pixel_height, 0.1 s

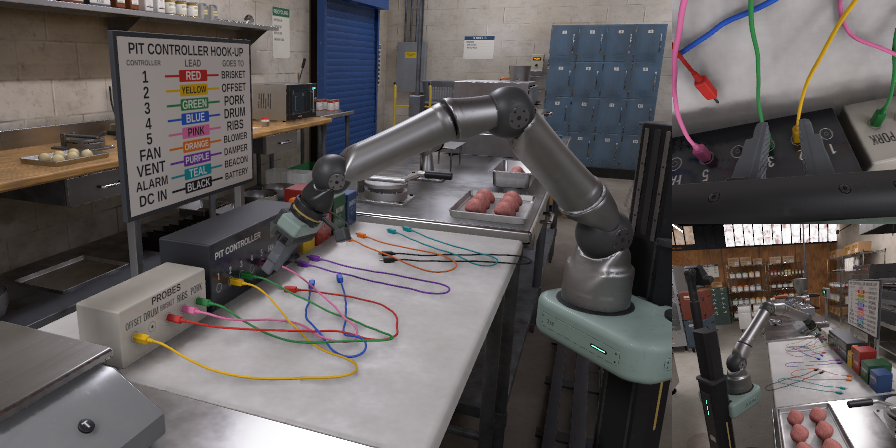R -122 394 1137, -53 85 7, -36 -15 -92, 27. Camera 478, 0 26 97, 100 -1 0

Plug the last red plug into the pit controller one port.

R286264071508496488500
